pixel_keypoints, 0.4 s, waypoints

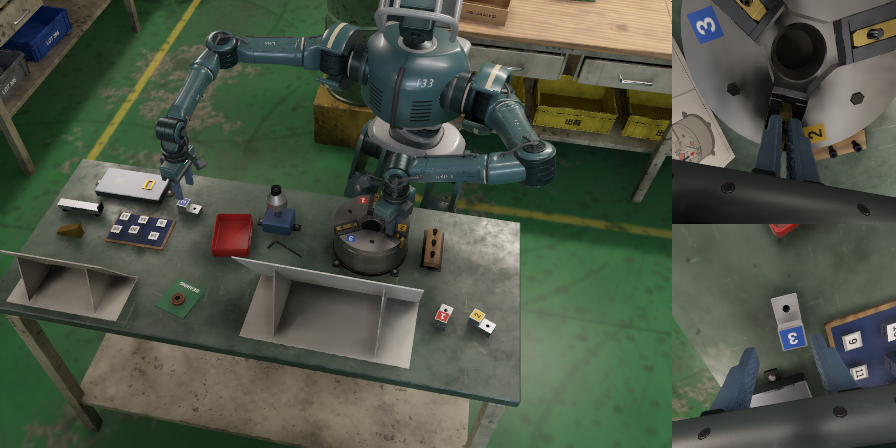R -425 -100 1728, -1 67 75, -31 71 -64, 52. L 144 11 1586, 0 65 76, 66 -57 50, 7. Base. Camera 1326, 1 -66 -75

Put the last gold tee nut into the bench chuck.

R341398500354433500343458500 L555454503554499501549506504 B500500500
